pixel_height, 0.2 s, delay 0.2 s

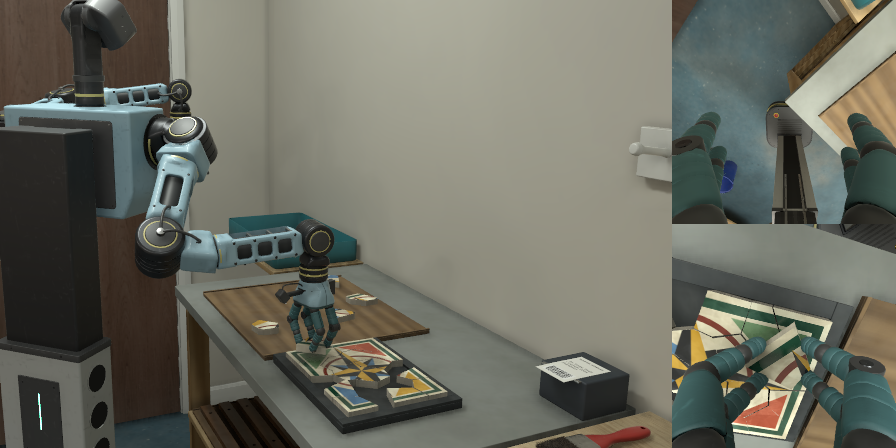R -39 570 1447, 0 100 1, -64 -1 76, 30, tips 19 -24 131, 19 22 131, -19 24 130, -19 -24 130. L -433 309 2073, 0 100 0, 94 0 -34, 112, tips 19 66 131, 19 -66 131, -19 -66 131, -19 66 131. Base. Camera 636, 0 22 98, 100 -2 0

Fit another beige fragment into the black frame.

R324360060499575501485t499509498i500487496m500485495r500513496 L181169326500500500500 B500500500
